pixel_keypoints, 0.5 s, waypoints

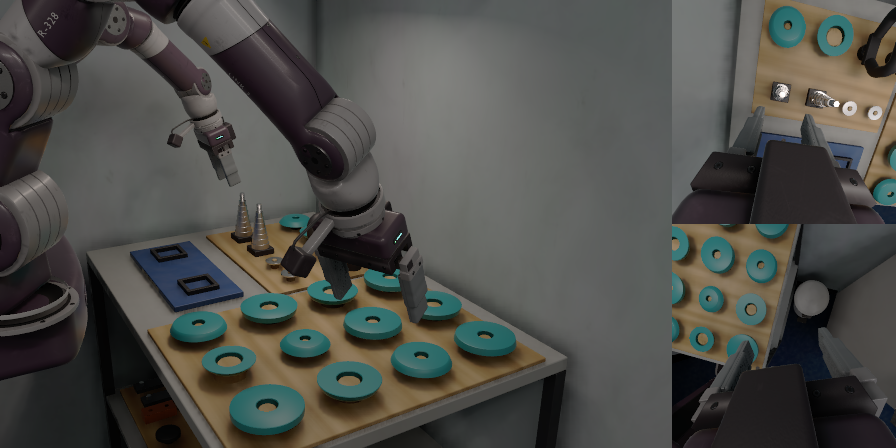R 50 85 791, 23 75 62, 82 20 -54, 94. L -246 -109 1524, 26 85 46, 51 29 -81, 54. Base. Camera 579, 1 -94 -33

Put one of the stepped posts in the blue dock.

R519567527 L377397516 B500500500
